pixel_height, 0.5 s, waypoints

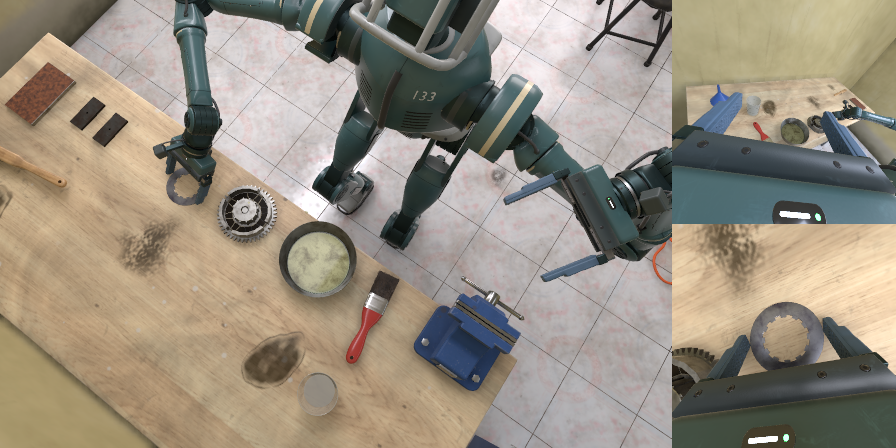R -374 1115 417, -40 82 -40, -71 0 71, 102. L 281 661 168, -89 29 -34, -37 -6 93, 110. Camera 1130, 0 96 27, 100 0 0

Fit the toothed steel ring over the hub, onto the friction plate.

R190180089500477500495 L530236469500500500500
